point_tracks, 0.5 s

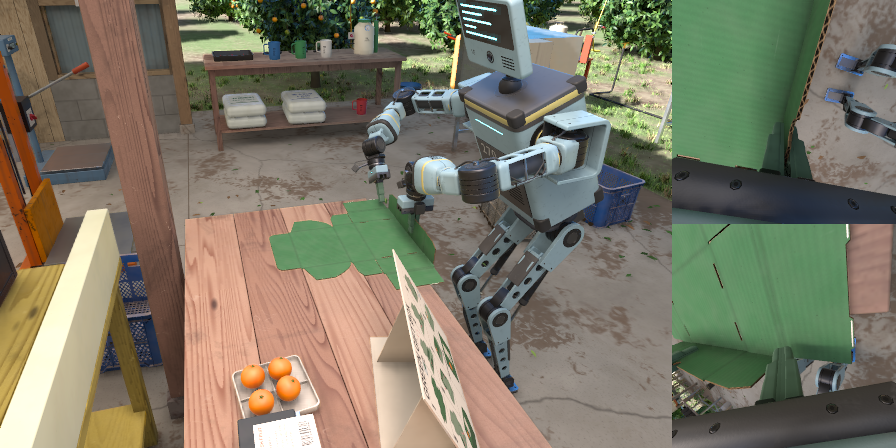R 176 -96 1833, 14 99 -8, -22 11 97, 0. L 261 16 1616, -1 88 48, 97 -11 23, 3. Base. Camera 835, 0 -87 -48
0: (376.1, 167.6, 1.843)
1: (381.5, 197.6, 1.823)
2: (379.8, 198.4, 1.843)
10: (415.1, 195.8, 1.559)
11: (414.9, 227.4, 1.619)
12: (408.8, 228.2, 1.614)
base: (0.000, 0.000, 0.000)

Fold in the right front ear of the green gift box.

0: (383.7, 171.9, 1.812)
1: (389.4, 202.5, 1.792)
2: (387.7, 203.3, 1.811)
10: (414.8, 196.2, 1.559)
11: (414.7, 227.7, 1.619)
12: (409.2, 228.5, 1.614)
